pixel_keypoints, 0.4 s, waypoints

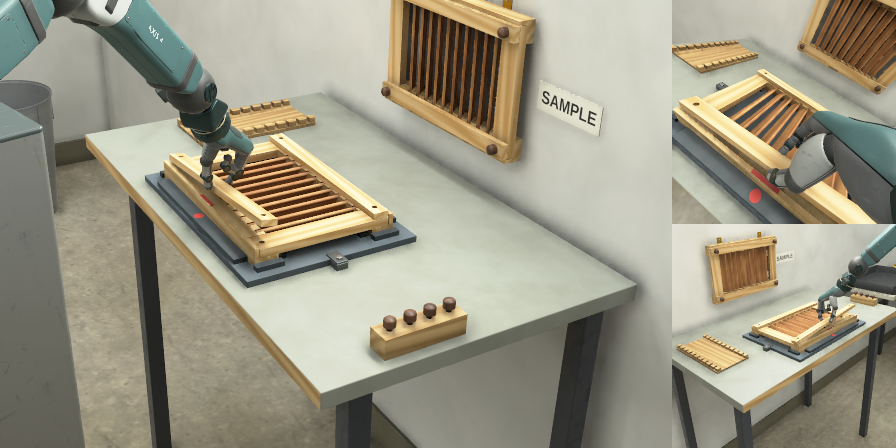R -202 -74 1652, -30 76 57, 79 -14 60, 14, tips 15 28 124, 15 67 125, 6 45 62. Base. Camera 763, 1 -89 -46

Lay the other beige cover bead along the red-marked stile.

R400365505378449507388448502t501510498i501491498m500500500 B500500500
